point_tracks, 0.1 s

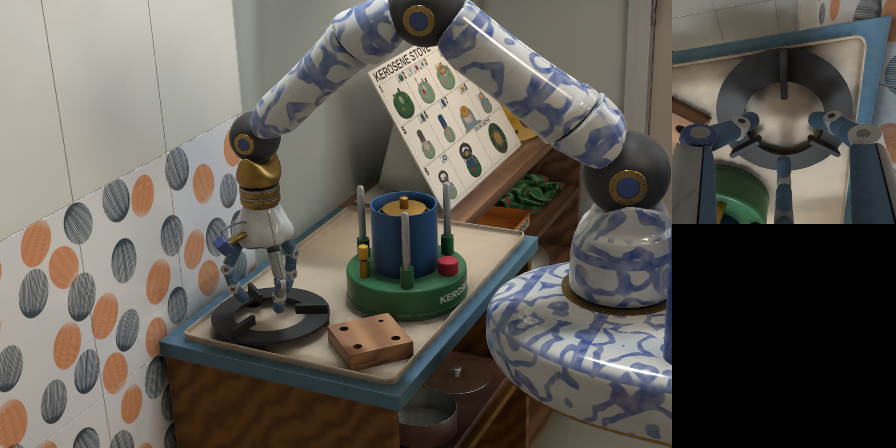R -102 106 1707, 6 92 39, -40 -33 85, 63, tips 0 -40 147, 34 19 147, -34 20 146. Base. Camera 1610, -6 -92 -39
0: (261.4, 220.0, 1.661)
1: (277.7, 303.3, 1.672)
2: (258.5, 282.3, 1.743)
3: (0.000, -0.040, 0.147)
4: (0.034, 0.019, 0.147)
5: (-0.034, 0.020, 0.146)
base: (0.000, 0.000, 0.000)

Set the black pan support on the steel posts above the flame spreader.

0: (262.2, 231.7, 1.669)
1: (278.6, 314.4, 1.681)
2: (259.1, 293.2, 1.751)
4: (0.034, 0.019, 0.146)
